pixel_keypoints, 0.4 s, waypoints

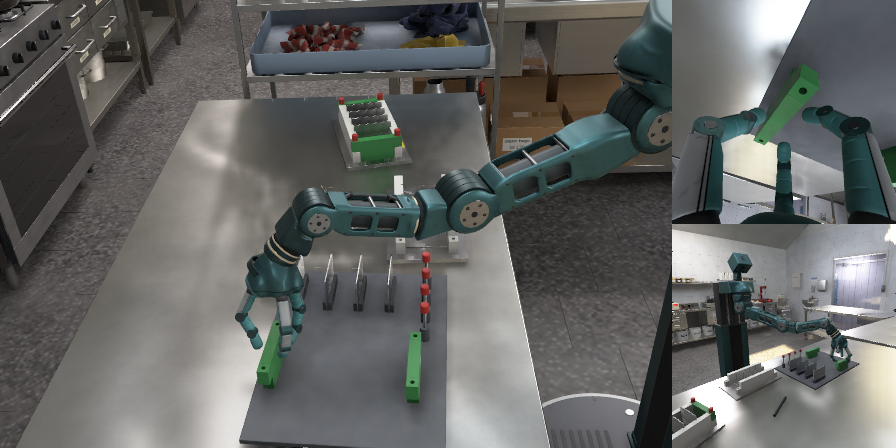R -102 204 1290, 1 97 24, 99 3 -16, 50, tips 0 -33 152, 29 17 153, -28 16 153. Base. Camera 953, -6 -83 -55

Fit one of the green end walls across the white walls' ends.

R439584507423682506459685507t500501500i499499500m501499500 B500500500
